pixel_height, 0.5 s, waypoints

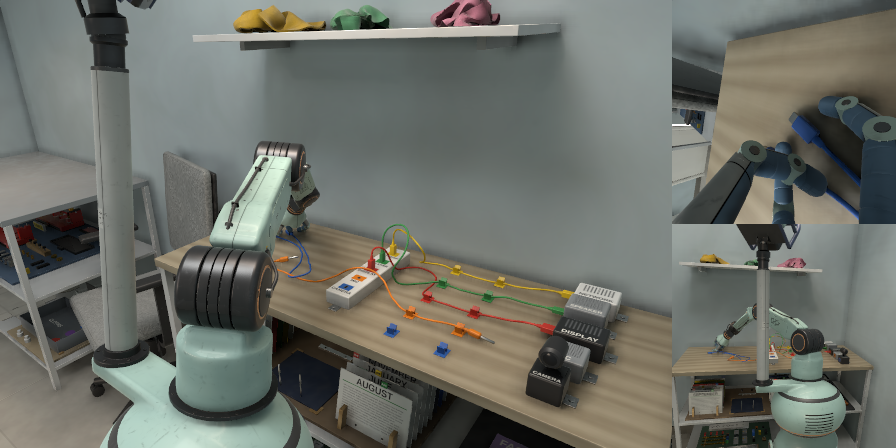R -188 596 1461, -33 69 64, 34 72 -61, 49, tips 0 28 102, 47 19 147, -17 9 146. Base. Camera 622, -1 37 93, 100 3 0

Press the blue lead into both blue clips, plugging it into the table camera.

R283228021499499502471t500500501i474495499m516492495 B500500500
